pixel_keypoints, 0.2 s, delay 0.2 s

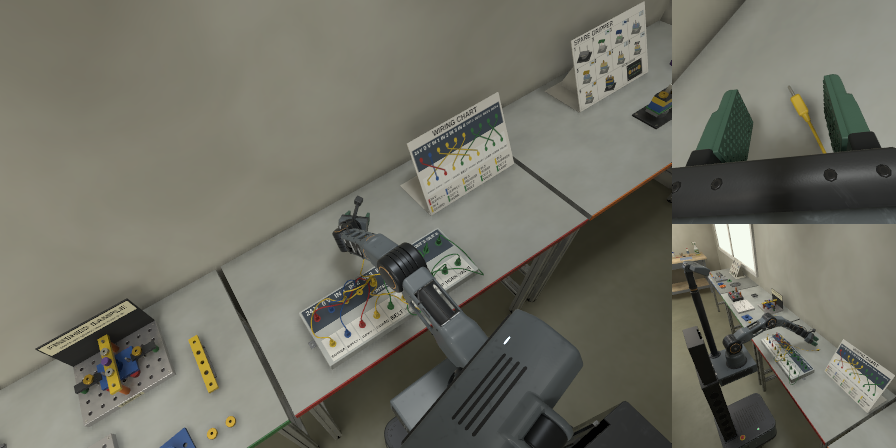R 80 -23 1491, 26 -37 89, 97 11 -23, 60. Base. Camera 1287, -13 -57 -81

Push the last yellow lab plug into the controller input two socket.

R514513509510490508532494508 B500500500
